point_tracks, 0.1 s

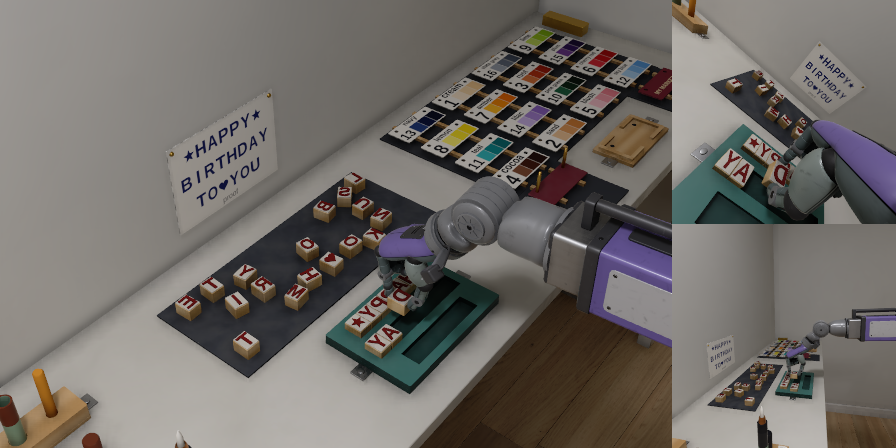R 90 100 1252, 1 77 64, -76 -41 50, 8, tips 15 25 122, 16 65 123, 7 32 71, -8 28 65, -17 31 56. Base. Camera 1743, -2 -77 -64
0: (401.6, 228.8, 1.175)
1: (406.5, 298.0, 1.245)
2: (390.5, 289.0, 1.259)
3: (0.015, 0.025, 0.122)
4: (0.016, 0.065, 0.123)
5: (0.007, 0.032, 0.071)
6: (-0.008, 0.028, 0.065)
7: (-0.017, 0.031, 0.056)
base: (0.000, 0.000, 0.000)

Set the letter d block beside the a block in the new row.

0: (401.7, 241.0, 1.166)
1: (404.5, 308.9, 1.238)
2: (393.1, 302.4, 1.248)
3: (0.016, 0.038, 0.119)
4: (0.018, 0.053, 0.121)
5: (0.007, 0.032, 0.070)
6: (-0.008, 0.029, 0.063)
7: (-0.017, 0.031, 0.057)
